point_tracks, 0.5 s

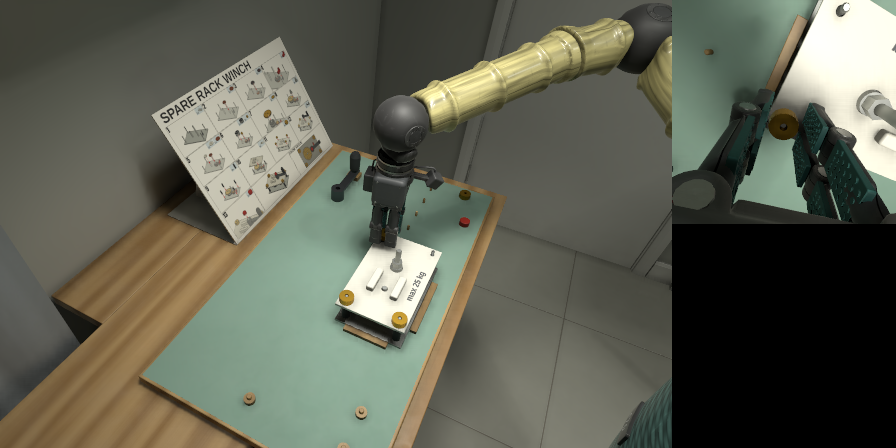R 96 11 879, -3 73 68, -32 64 -70, 30. Camera 701, 2 -72 -69
0: (391.9, 178.9, 0.797)
1: (388.0, 220.4, 0.896)
2: (381.7, 237.5, 0.861)

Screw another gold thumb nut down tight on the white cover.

0: (391.8, 178.8, 0.797)
1: (385.0, 223.0, 0.891)
2: (384.9, 234.6, 0.868)
